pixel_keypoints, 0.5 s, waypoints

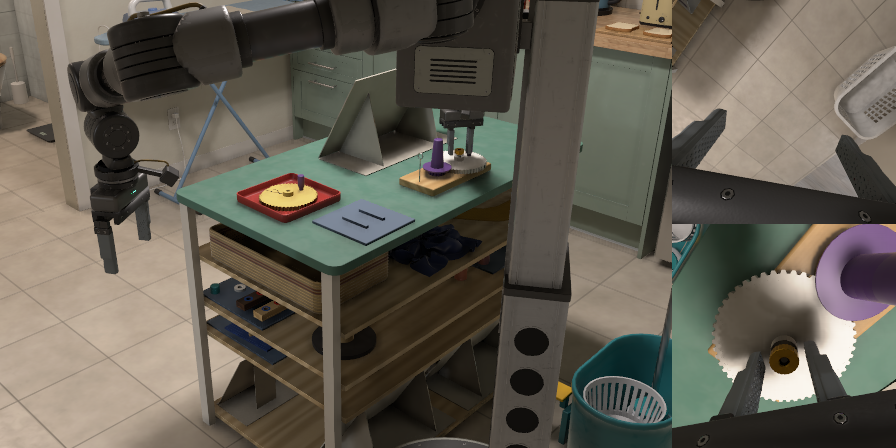R 343 -206 2182, 1 90 44, -98 9 -17, 40. L -348 42 1318, 1 90 44, -23 43 -87, 110. Base. Camera 846, -1 -90 -44

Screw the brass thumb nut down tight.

R624326500627384507615392493 L284437500 B500500500
